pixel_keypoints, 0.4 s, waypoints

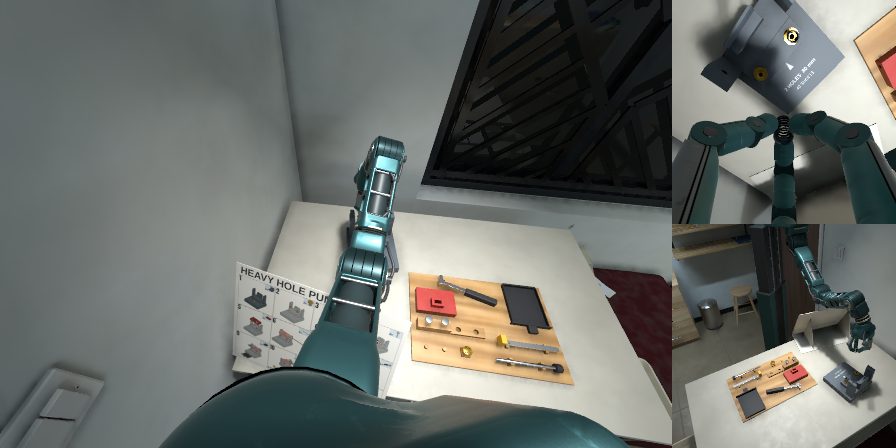R 100 -42 792, 3 69 72, 21 70 -68, 13, tips 0 -15 152, 12 7 152, -13 7 152. Base. Head -26 50. Camera 816, 0 -64 -77

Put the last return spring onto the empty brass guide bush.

R529456597527493584527500597t500506497i492493495m507493496 B500500500
